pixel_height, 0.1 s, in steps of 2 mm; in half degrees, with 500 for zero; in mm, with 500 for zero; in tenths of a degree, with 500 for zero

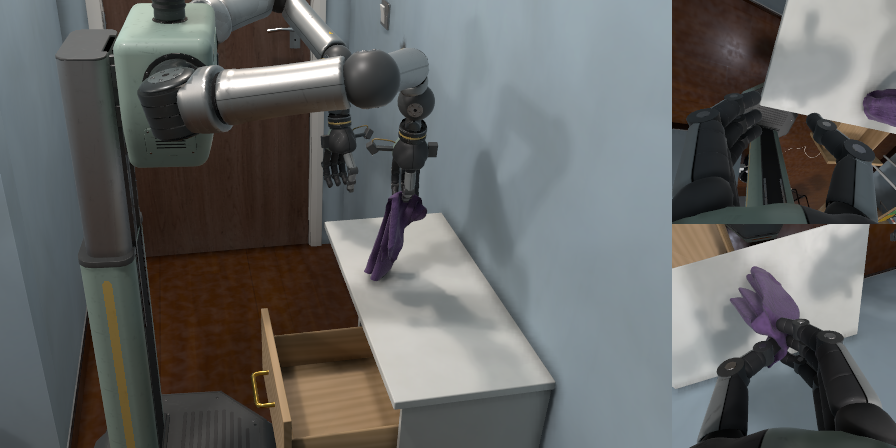R 177 768 1496, -1 99 16, -4 -16 99, 2, tips 0 -11 145, 23 1 145, 0 9 149, -23 0 145. L 42 865 1734, 9 98 -18, 44 -21 -87, 52, tips 0 36 145, 23 -34 147, 0 -34 147, -23 -34 147. Base. Camera 1805, 1 50 87, 100 -3 0

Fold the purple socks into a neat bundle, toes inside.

R409209504507500501498t500511495i500497499m500490496r500499499 L343182470500500500501t500501500i500500500m500500500r500501500 B500500500
